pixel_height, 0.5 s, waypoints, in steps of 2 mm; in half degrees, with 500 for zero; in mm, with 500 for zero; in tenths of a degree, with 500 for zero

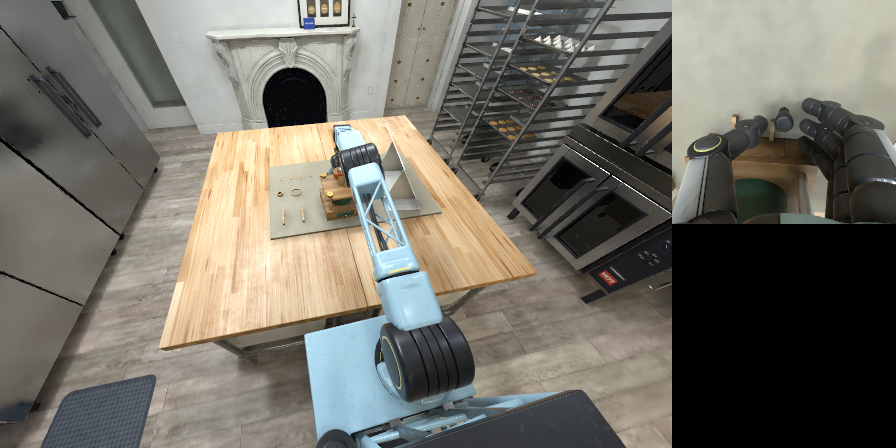R 28 825 1007, 0 100 0, 96 0 27, 42, tips 0 -34 176, 30 31 178, 0 32 178, -30 31 178. Base. Camera 1791, 0 77 64, 100 0 0

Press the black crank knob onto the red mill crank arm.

R340180479500500500499t500501500i500498500m500499500r500499500 B500500500
